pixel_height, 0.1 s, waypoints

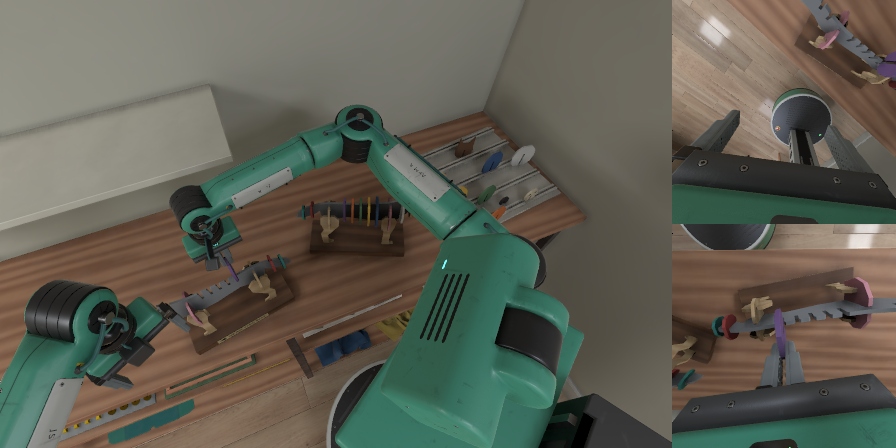R -294 739 392, 0 100 0, -86 0 -52, 5. L -337 614 147, 1 100 0, 62 0 78, 110. Base. Camera 994, -3 83 55, 100 4 0

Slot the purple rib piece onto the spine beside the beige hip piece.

R228262238499500500495 L154352380500500501500 B500500500
